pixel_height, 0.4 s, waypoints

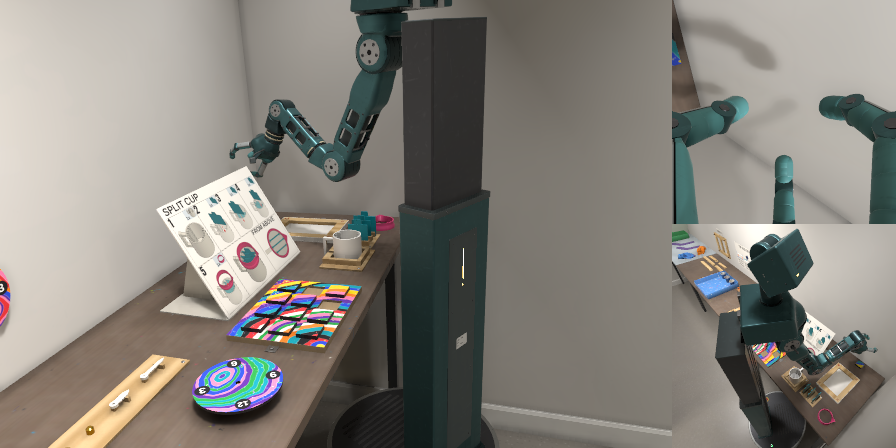R -325 366 1743, -73 47 50, -27 -87 42, 69, tips 0 -43 152, 37 21 152, -37 21 152. Base. Camera 602, -2 33 94, 100 6 0

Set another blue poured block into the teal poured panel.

R248187141527463444501t500501500i500500500m500500500 B500500500
